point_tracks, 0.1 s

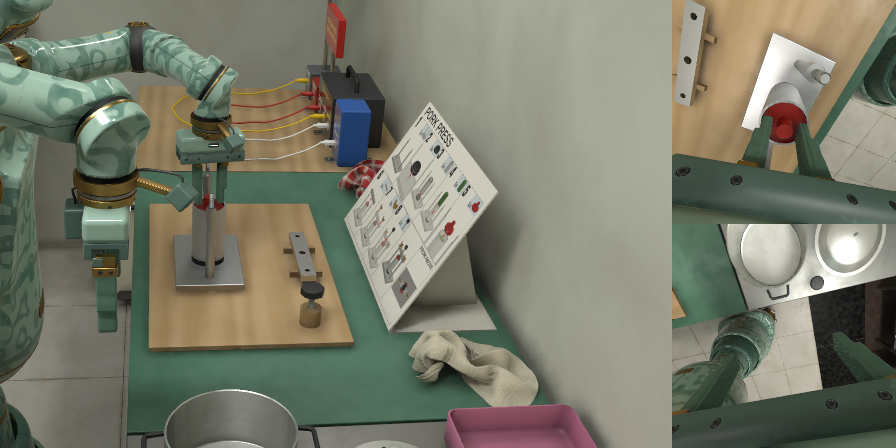R -259 79 1089, -8 89 45, 17 45 -87, 110. L -224 -49 1679, -8 89 45, -94 8 -34, 28. Base. Camera 875, 8 -89 -45
0: (106.1, 196.9, 1.035)
1: (110.6, 263.7, 1.145)
2: (106.3, 322.7, 1.032)
10: (209.7, 131.6, 1.625)
11: (194.4, 196.1, 1.670)
12: (221.4, 194.1, 1.687)
base: (0.000, 0.000, 0.000)

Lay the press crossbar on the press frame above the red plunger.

10: (212.8, 116.0, 1.613)
11: (197.2, 181.2, 1.659)
12: (224.5, 179.7, 1.674)
